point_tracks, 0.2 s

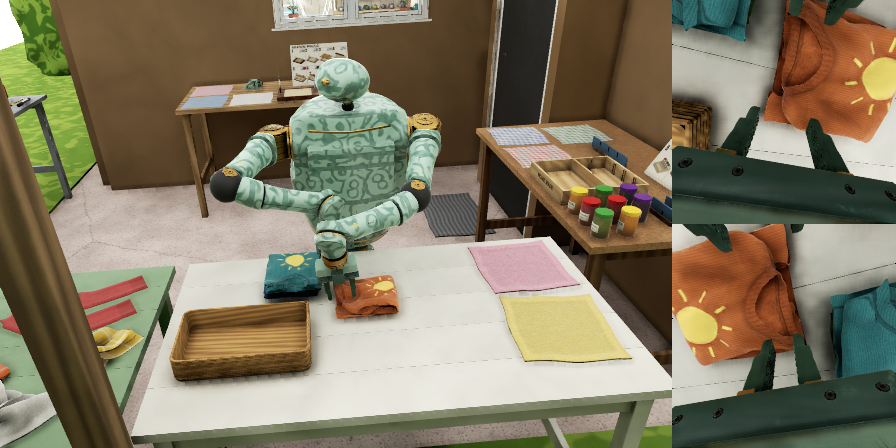R 11 140 1541, 16 93 33, -99 16 2, 22. L 16 194 1439, 13 79 60, 99 -16 -2, 56. Base. Camera 1736, -5 -88 -48
0: (332.2, 232.8, 1.501)
1: (345.6, 268.6, 1.540)
2: (331.7, 270.9, 1.541)
10: (334.8, 260.6, 1.366)
11: (353.9, 290.3, 1.438)
12: (327.2, 294.5, 1.439)
base: (0.000, 0.000, 0.000)

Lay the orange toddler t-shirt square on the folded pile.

0: (335.6, 238.0, 1.510)
1: (354.2, 272.7, 1.549)
2: (329.1, 276.6, 1.550)
10: (338.7, 266.3, 1.375)
11: (357.1, 295.7, 1.447)
12: (330.6, 299.8, 1.447)
